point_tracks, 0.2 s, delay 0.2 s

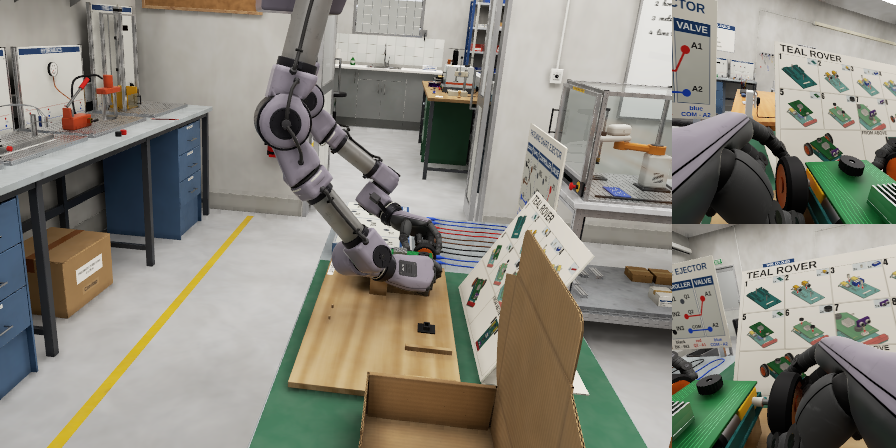R 196 127 1329, 31 44 84, 95 -12 -29, 22, tips 10 21 123, 23 72 124, 5 45 63, -12 43 56, -28 40 51. L 218 75 1472, 11 86 -49, -98 18 10, 32, tips 12 -17 124, 24 -81 125, 5 -45 63, -12 -43 56, -28 -40 51. Base. Camera 597, 6 -95 -31
0: (411.5, 258.7, 1.228)
1: (413.0, 280.3, 1.335)
2: (431.7, 278.5, 1.323)
3: (0.010, 0.021, 0.123)
4: (0.023, 0.072, 0.124)
5: (0.005, 0.045, 0.063)
6: (-0.012, 0.043, 0.056)
7: (-0.028, 0.040, 0.051)
10: (414.2, 211.8, 1.531)
11: (412.3, 254.8, 1.474)
12: (432.9, 251.1, 1.469)
13: (0.012, -0.017, 0.124)
14: (0.024, -0.081, 0.125)
15: (0.005, -0.045, 0.063)
16: (-0.012, -0.043, 0.056)
17: (-0.028, -0.040, 0.051)
base: (0.000, 0.000, 0.000)

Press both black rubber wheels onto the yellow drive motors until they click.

0: (413.7, 259.8, 1.230)
1: (417.6, 281.4, 1.335)
2: (429.9, 279.6, 1.328)
3: (0.018, 0.054, 0.113)
4: (0.020, 0.043, 0.114)
5: (0.005, 0.044, 0.063)
10: (414.4, 211.7, 1.531)
11: (415.3, 254.2, 1.474)
12: (429.9, 251.7, 1.470)
13: (0.018, -0.060, 0.108)
14: (0.020, -0.031, 0.105)
15: (0.005, -0.046, 0.063)
16: (-0.012, -0.043, 0.055)
17: (-0.027, -0.040, 0.051)
